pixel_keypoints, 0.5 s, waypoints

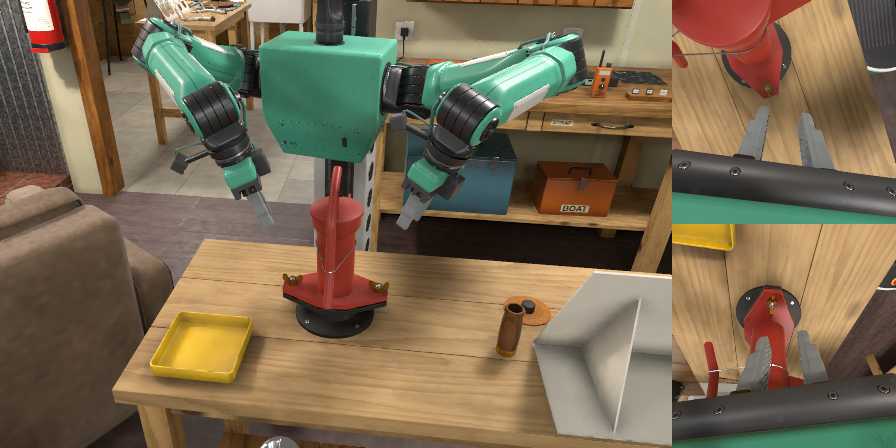R -125 -15 965, 34 78 52, -20 -48 85, 28. L 127 -12 938, -32 71 62, 59 -36 72, 31. Base. Camera 677, 1 -86 -51

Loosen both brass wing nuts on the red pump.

R424466538452559524456537524 L581473556547540537546562535 B500500500
